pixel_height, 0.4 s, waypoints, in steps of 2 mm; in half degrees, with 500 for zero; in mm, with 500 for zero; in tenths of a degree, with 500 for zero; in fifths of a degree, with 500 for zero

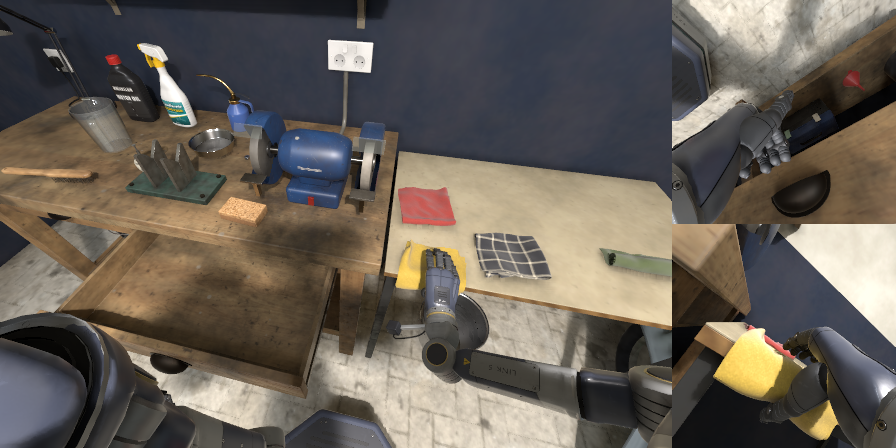R 245 618 385, 16 63 76, 12 -78 61, 90, tips 15 -5 125, 21 100 125, 4 99 125, -13 100 121, -27 96 106. L -398 693 133, 12 -1 99, 0 -100 -1, 0, tips 64 -96 80, 20 -33 103, 5 -36 101, -8 -31 95, -22 -29 72. Base. Head 12 48. Camera 1407, 0 74 67, 100 0 0

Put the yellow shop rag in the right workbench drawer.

R427273395501501500477t500512500i500488500m500487500r500486500l499486503 L159385357t500500500i500500500m500500500r500500500l500500500 B500500500 E500500
